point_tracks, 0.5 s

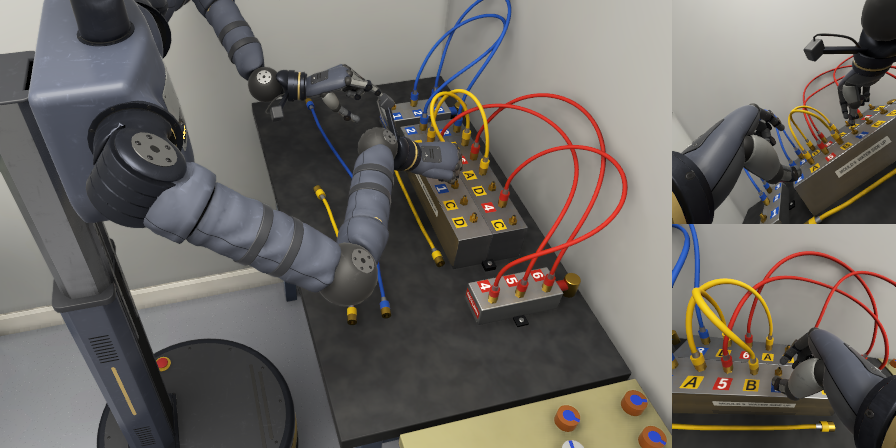R 224 -119 1345, 24 25 94, 97 -12 -22, 11, tips 15 28 124, 15 65 125, 6 44 74, -10 40 66, -22 39 60. L 66 -254 1388, 77 45 45, -63 53 56, 44, tips 15 -7 125, 15 -87 125, 6 -44 74, -10 -40 66, -21 -39 60. Base. Camera 1888, 0 -69 -72
0: (436.9, 145.5, 1.232)
1: (434.8, 167.2, 1.348)
2: (449.8, 165.2, 1.342)
3: (0.015, 0.028, 0.124)
4: (0.015, 0.065, 0.125)
5: (0.006, 0.044, 0.074)
6: (-0.010, 0.040, 0.066)
7: (-0.022, 0.039, 0.060)
10: (322.1, 74.6, 1.334)
11: (356.0, 114.6, 1.406)
12: (375.5, 95.9, 1.370)
13: (0.015, -0.007, 0.125)
14: (0.015, -0.087, 0.125)
15: (0.006, -0.044, 0.074)
16: (-0.010, -0.040, 0.066)
17: (-0.021, -0.039, 0.060)
base: (0.000, 0.000, 0.000)

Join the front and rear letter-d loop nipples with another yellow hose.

0: (438.5, 151.0, 1.248)
1: (436.7, 157.8, 1.368)
2: (451.6, 159.0, 1.360)
7: (-0.021, 0.039, 0.060)
10: (322.1, 74.7, 1.335)
11: (355.9, 114.8, 1.406)
12: (375.6, 95.9, 1.370)
13: (0.015, -0.006, 0.124)
16: (-0.010, -0.041, 0.065)
17: (-0.021, -0.039, 0.059)
